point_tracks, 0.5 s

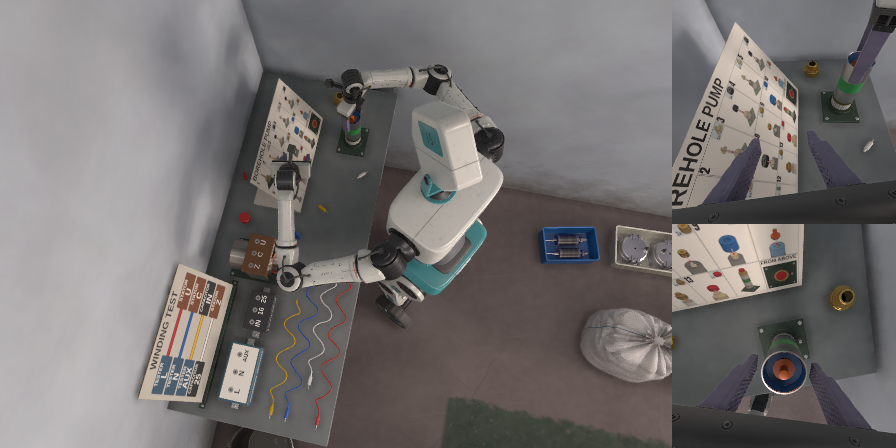R 60 -386 1908, 4 28 96, 53 -82 22, 78. L -139 -234 1826, 6 -39 92, 100 3 -5, 70. Base. Camera 1912, -4 -28 -96
0: (351.3, 101.8, 1.793)
1: (344.5, 128.6, 1.898)
2: (358.3, 107.8, 1.919)
10: (290.9, 166.4, 1.716)
11: (308.3, 156.8, 1.824)
12: (282.9, 156.4, 1.829)
base: (0.000, 0.000, 0.000)

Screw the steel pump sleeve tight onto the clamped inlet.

0: (351.3, 101.9, 1.796)
1: (344.7, 128.8, 1.901)
2: (358.6, 108.1, 1.922)
10: (290.9, 166.3, 1.715)
11: (308.3, 156.7, 1.823)
12: (282.9, 156.2, 1.828)
